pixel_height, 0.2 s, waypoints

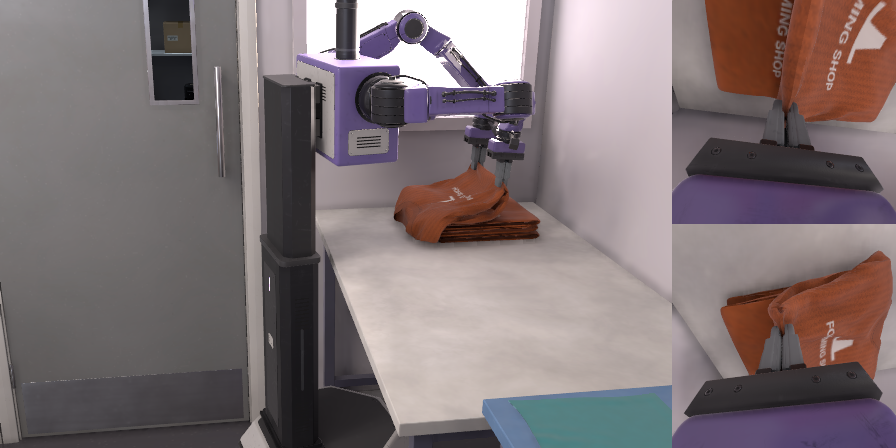R 483 577 2134, -8 100 -2, -98 -8 -17, 6. L 449 578 2337, -8 100 -1, -98 -8 -16, 8. Base. Camera 744, 0 31 95, 100 -1 0

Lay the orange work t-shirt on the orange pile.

R505187151500500499499 L480170149500500499499 B500500500
